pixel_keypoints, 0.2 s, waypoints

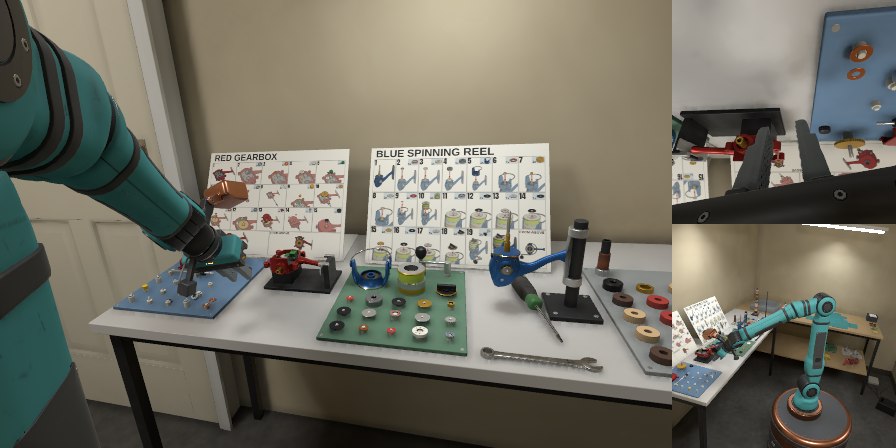R -203 106 854, 30 50 81, -95 16 26, 24. Base. Camera 430, -7 -94 -33

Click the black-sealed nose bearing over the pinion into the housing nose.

R341526536381578515362584510 B500500500
